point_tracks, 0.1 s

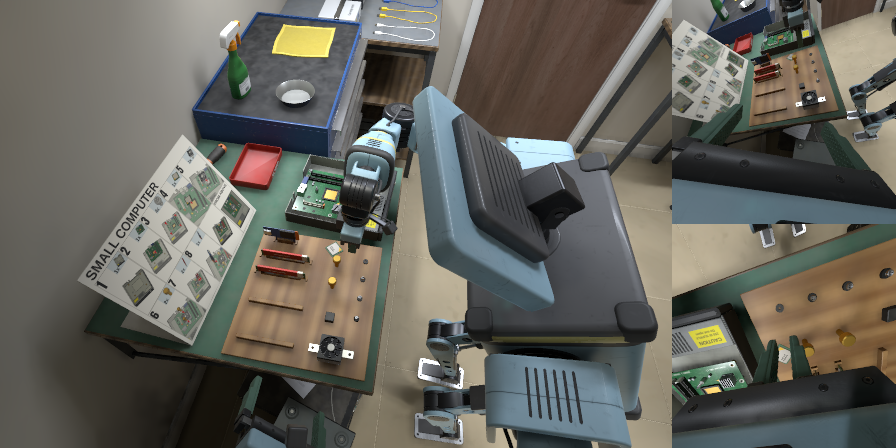R 46 53 988, -1 58 81, -26 78 -57, 17. L -78 288 611, 1 -32 95, 81 55 17, 110. Base. Camera 911, 0 -59 -81
0: (355.3, 215.9, 0.891)
1: (354.3, 237.9, 0.999)
2: (350.9, 249.5, 0.978)
10: (274.1, 473.3, 0.497)
11: (319.8, 421.8, 0.622)
12: (251.8, 383.4, 0.600)
base: (0.000, 0.000, 0.000)

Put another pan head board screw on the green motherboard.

0: (364.1, 233.6, 0.868)
1: (362.2, 254.2, 0.976)
2: (358.8, 267.0, 0.954)
10: (274.1, 473.3, 0.497)
11: (319.8, 421.8, 0.622)
12: (251.7, 383.4, 0.600)
